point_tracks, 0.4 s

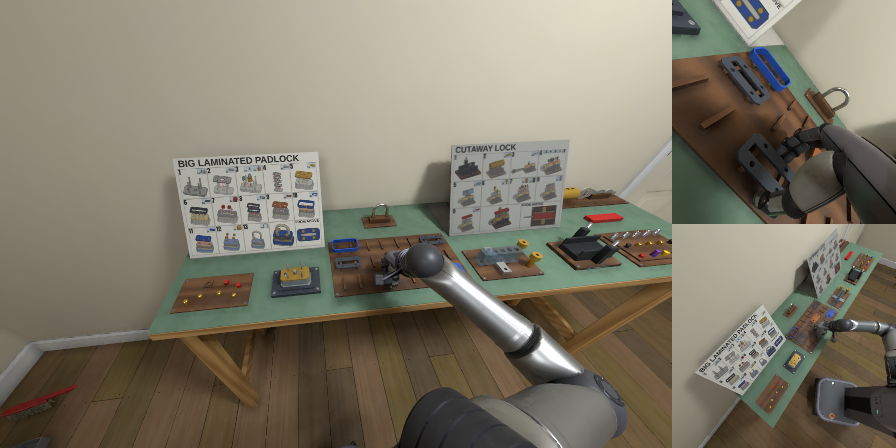R 149 147 638, 0 77 64, -12 -64 76, 44, tips 12 10 105, 20 67 105, 5 67 105, -8 34 55. Base. Head -32 40. Camera 543, 0 -77 -64
0: (395.9, 245.2, 0.561)
1: (392.0, 285.2, 0.613)
2: (385.2, 266.6, 0.662)
3: (0.012, 0.010, 0.105)
4: (0.020, 0.067, 0.105)
5: (0.005, 0.067, 0.105)
6: (-0.008, 0.034, 0.055)
base: (0.000, 0.000, 0.000)
head: (-0.559, 0.697)

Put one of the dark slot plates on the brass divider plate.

0: (396.0, 244.5, 0.560)
1: (390.8, 280.9, 0.621)
2: (386.5, 269.2, 0.652)
3: (0.015, 0.035, 0.099)
4: (0.019, 0.053, 0.103)
5: (0.005, 0.055, 0.102)
6: (-0.008, 0.034, 0.053)
head: (-0.556, 0.697)
